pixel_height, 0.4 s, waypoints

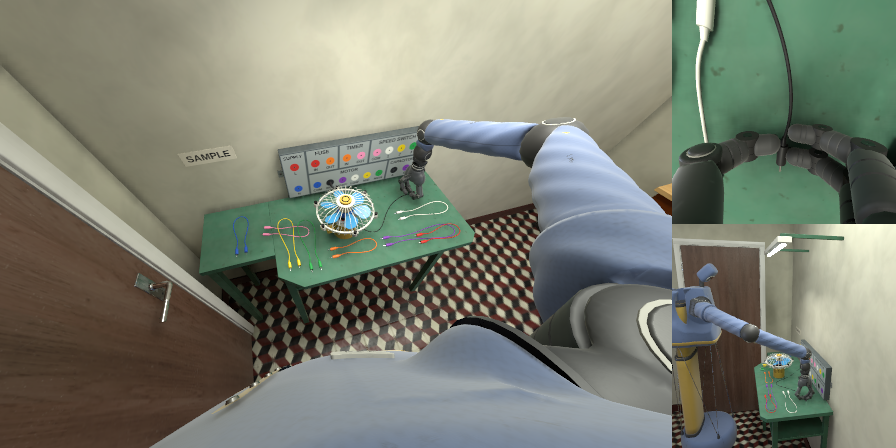R 382 846 835, 4 100 2, -46 0 89, 7, tips 0 -16 159, 15 14 160, -15 13 160. Base. Head -12 53. Camera 849, 0 80 60, 100 0 0

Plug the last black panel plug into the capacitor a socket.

R408193003500499500499t500499499i500492500m500501500 B500500500 E502499
